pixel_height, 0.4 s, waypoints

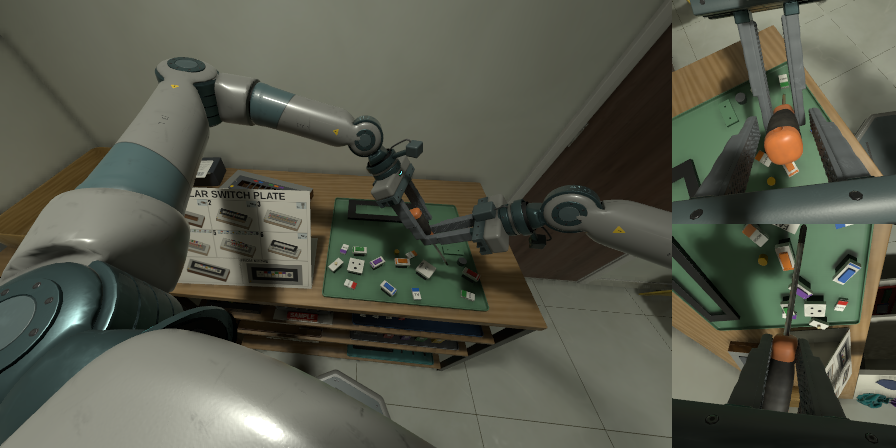R 234 468 354, -63 71 32, -45 0 -89, 26. L 213 441 364, 59 74 -31, -46 0 -89, 56. Base. Head 27 50. Camera 670, 0 77 64, 100 0 0

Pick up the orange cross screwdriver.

R428234203500500500474 L423226224500500501500 B500500500
